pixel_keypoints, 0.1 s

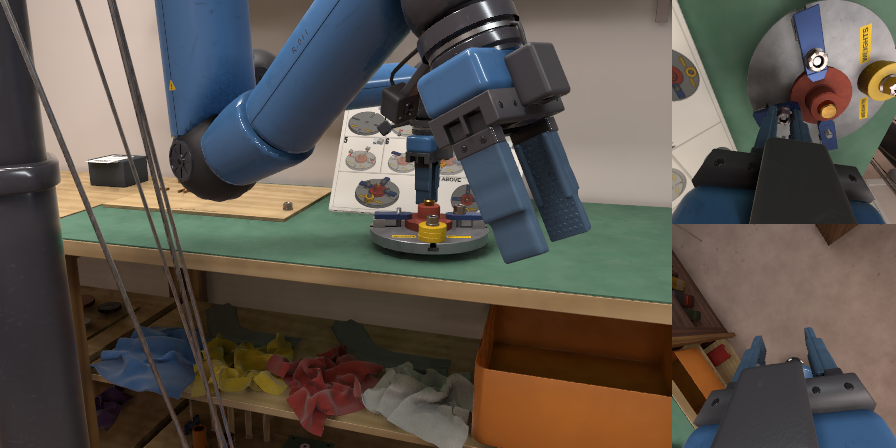R 140 4 410, 34 94 -7, -68 20 -70, 57. L 177 -52 1186, 1 97 26, -55 22 -81, 21. Base. Camera 337, -1 -97 -26

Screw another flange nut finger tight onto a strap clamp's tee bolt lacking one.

R642264499 L591367499585460509594458489 B500500500
